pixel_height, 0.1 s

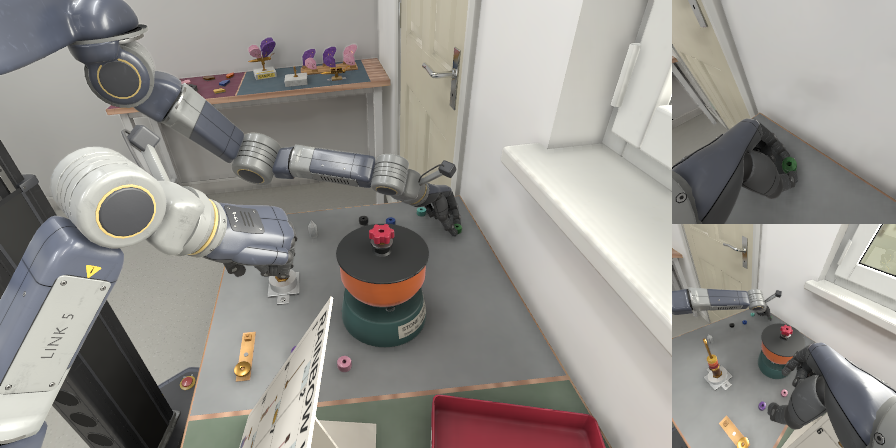R -126 342 404, -14 93 34, 92 0 39, 29, tips 15 16 124, 15 77 125, 7 44 74, -10 40 66, -21 39 59. L 229 570 755, 44 87 -23, -45 0 -89, 10, tips 15 -27 125, 16 -61 126, 6 -43 74, -10 -40 66, -21 -39 59. Base. Camera 585, -5 58 81, 100 8 0

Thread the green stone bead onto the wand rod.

R262260243500500500499t500500500i500499500m500500500r500500499l500500500 L454224015500500500490t501491497i501508497m500500497r500500497l501499497 B500500500
